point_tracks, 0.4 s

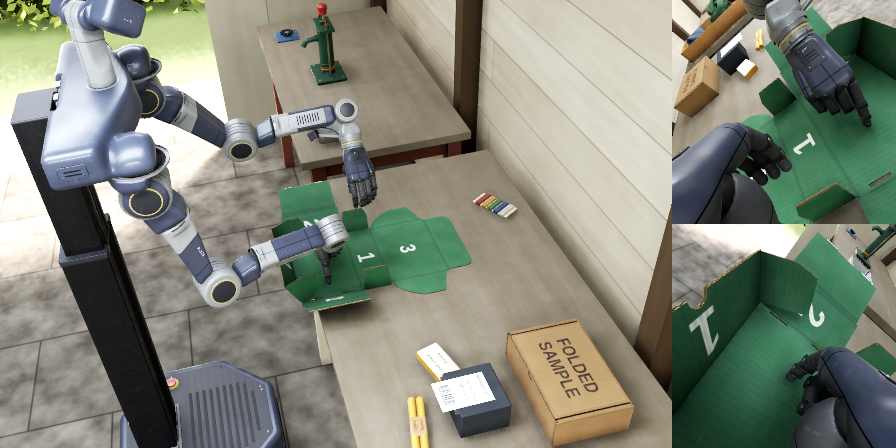R -28 114 1949, 9 78 63, -19 -60 77, 65, tips 18 -8 123, 15 100 125, 6 44 74, -10 40 66, -21 39 60. L 53 -75 2000, 7 78 62, -22 -59 77, 53, tips 15 -8 125, 21 -76 126, 4 -77 125, -12 -76 122, -28 -77 109. Base. Camera 1314, -8 -78 -62
0: (320.2, 230.9, 1.874)
1: (327.5, 275.2, 1.916)
2: (321.9, 254.9, 1.982)
3: (0.018, -0.008, 0.123)
4: (0.015, 0.100, 0.125)
5: (0.006, 0.044, 0.074)
6: (-0.010, 0.040, 0.066)
7: (-0.021, 0.039, 0.060)
10: (351.6, 160.1, 1.926)
11: (350.9, 188.8, 2.028)
12: (357.3, 203.7, 1.972)
13: (0.015, -0.008, 0.125)
14: (0.021, -0.076, 0.126)
15: (0.004, -0.077, 0.125)
16: (-0.012, -0.076, 0.122)
17: (-0.028, -0.077, 0.109)
base: (0.000, 0.000, 0.000)

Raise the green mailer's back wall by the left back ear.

0: (319.9, 233.4, 1.881)
1: (326.9, 278.0, 1.921)
2: (321.4, 258.2, 1.987)
3: (0.019, -0.009, 0.123)
4: (0.015, 0.098, 0.126)
10: (353.4, 177.6, 1.962)
11: (353.8, 206.4, 2.058)
12: (358.4, 218.1, 2.015)
13: (0.016, -0.022, 0.123)
14: (0.021, -0.067, 0.125)
15: (0.004, -0.070, 0.125)
16: (-0.012, -0.072, 0.122)
17: (-0.027, -0.074, 0.109)
